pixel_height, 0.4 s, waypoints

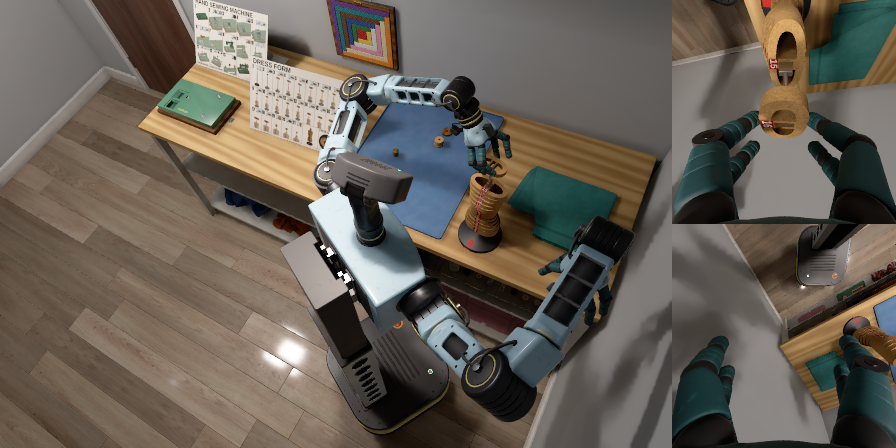R 334 1013 396, 0 100 0, -50 0 87, 112, tips 19 -66 131, 19 66 131, -19 66 131, -19 -66 131. L 252 1096 803, 43 81 -40, 68 1 73, 43, tips 18 29 131, 19 -30 133, -19 -36 131, -19 36 131. Base. Camera 1504, -14 85 51, 99 16 0

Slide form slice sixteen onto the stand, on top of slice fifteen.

R571289491500500500500i500500500m500500500 L494167384499500502485t500487497i500520495m500499500r500500500 B500500500
